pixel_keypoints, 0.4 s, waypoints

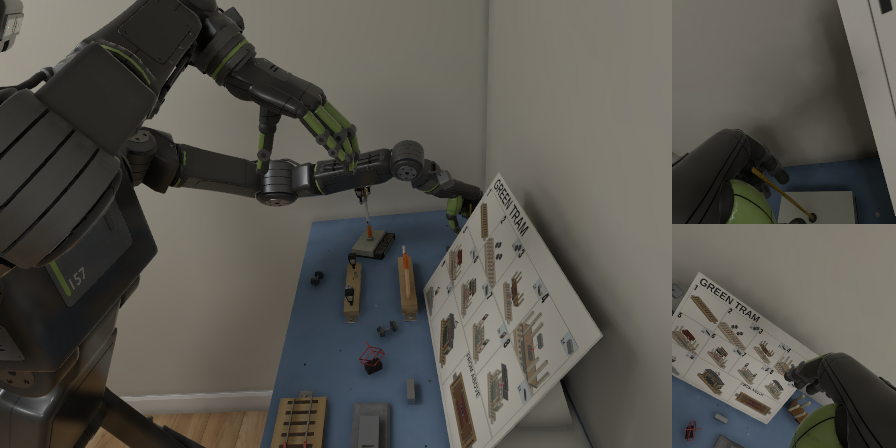R -39 -79 582, 14 86 49, 98 -5 -20, 96, tips 15 -12 123, 21 106 124, 4 106 125, -13 107 122, -28 104 102. L 295 10 1000, 27 88 39, -90 37 -23, 22, tips 15 -21 124, 15 -72 125, 6 -44 74, -10 -40 66, -21 -39 59. Base. Camera 635, -14 -86 -49

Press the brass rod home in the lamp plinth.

R451264500427412500513402500t500500500 L624402476624484478641474478t500501500i500499500m500500500r500500500l500500500 B500500500
